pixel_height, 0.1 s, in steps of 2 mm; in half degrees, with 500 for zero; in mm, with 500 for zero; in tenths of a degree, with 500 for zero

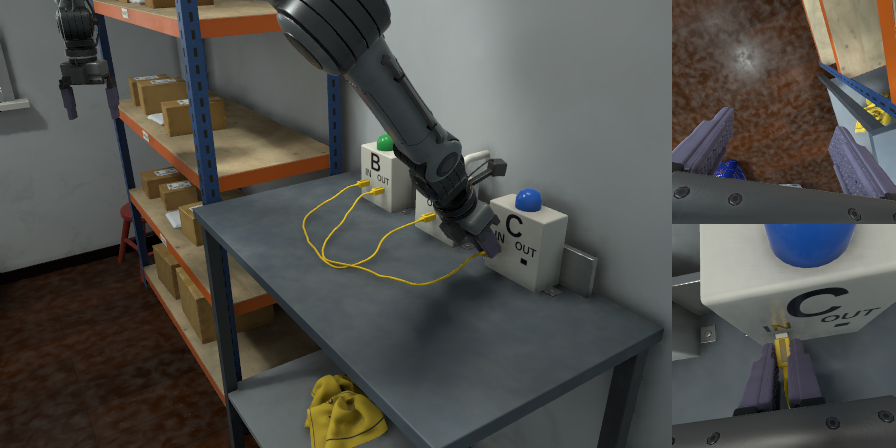R 257 474 920, 52 79 32, 53 0 -85, 14. L -595 325 1384, 0 100 0, 100 0 -3, 94. Base. Camera 1337, -1 42 91, 100 3 0

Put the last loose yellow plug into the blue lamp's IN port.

R493241434501500499486 L093112506500500500500
